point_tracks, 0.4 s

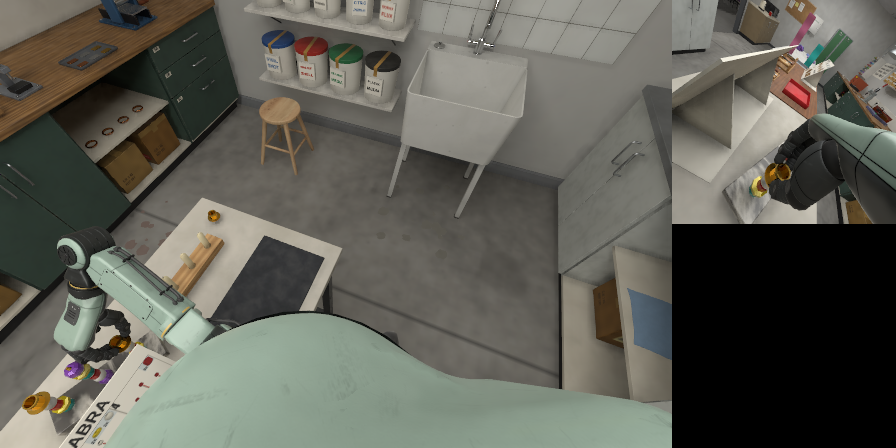R -517 274 699, 0 57 82, -43 74 -51, 24, tips 20 34 149, 31 76 151, 8 77 150, -13 49 79. Base. Camera 878, 0 -56 -83
0: (78.3, 325.4, 0.600)
1: (122.0, 331.2, 0.710)
2: (106.9, 348.7, 0.688)
3: (0.020, 0.034, 0.149)
4: (0.031, 0.076, 0.151)
5: (0.008, 0.077, 0.150)
6: (-0.013, 0.049, 0.079)
base: (0.000, 0.000, 0.000)

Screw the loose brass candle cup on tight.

0: (78.2, 325.4, 0.600)
1: (119.6, 334.7, 0.706)
2: (109.5, 345.1, 0.693)
3: (0.020, 0.042, 0.147)
4: (0.030, 0.072, 0.150)
5: (0.008, 0.074, 0.149)
6: (-0.013, 0.049, 0.075)
